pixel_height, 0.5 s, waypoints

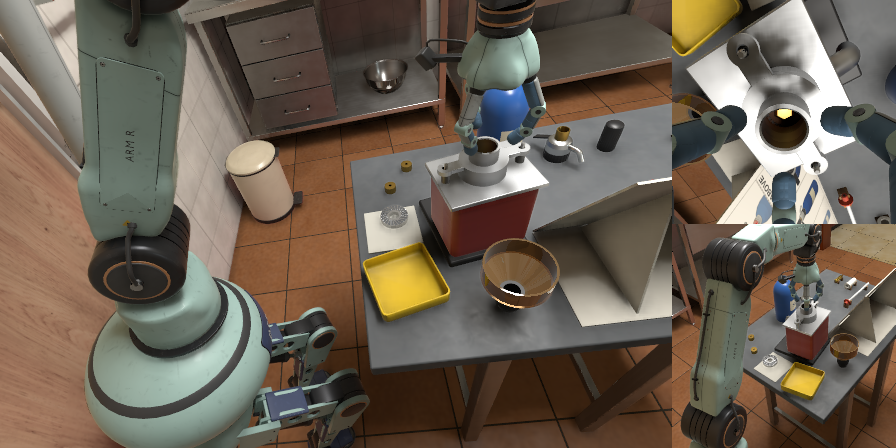R 159 349 455, -1 100 0, 76 1 65, 56, tips 0 -36 147, 31 18 147, -31 18 147. Base. Camera 583, -15 73 66, 98 20 0

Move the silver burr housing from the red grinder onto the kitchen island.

R484147207500500500501t500500500i500500500m500500500
